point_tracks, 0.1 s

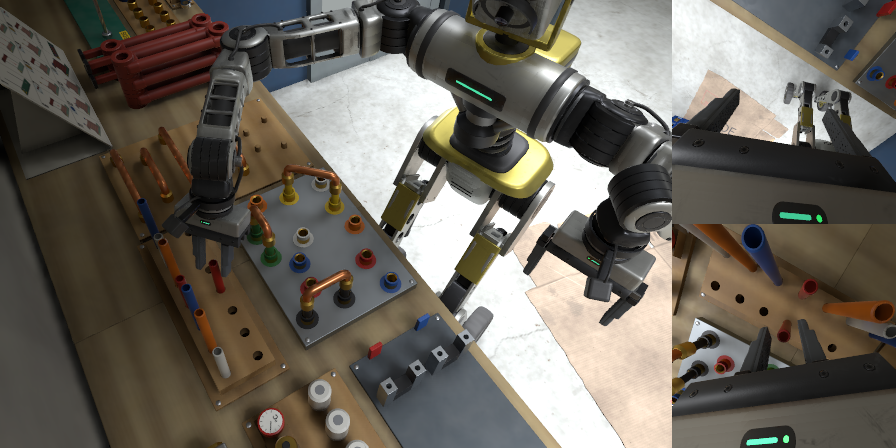R -211 70 888, -13 80 59, -95 -27 15, 36. L 333 95 739, -4 59 80, -75 -55 37, 110. Base. Camera 1682, 4 -59 -81
0: (211.7, 206.7, 0.818)
1: (227.4, 268.3, 0.884)
2: (197.4, 259.2, 0.892)
10: (606.2, 242.2, 0.642)
11: (527.4, 263.1, 0.763)
12: (610.7, 317.5, 0.715)
base: (0.000, 0.000, 0.000)

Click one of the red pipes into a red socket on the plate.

0: (212.4, 209.7, 0.824)
1: (227.9, 270.7, 0.890)
2: (198.1, 261.6, 0.898)
10: (606.4, 242.2, 0.642)
11: (527.5, 263.0, 0.763)
12: (610.8, 317.4, 0.715)
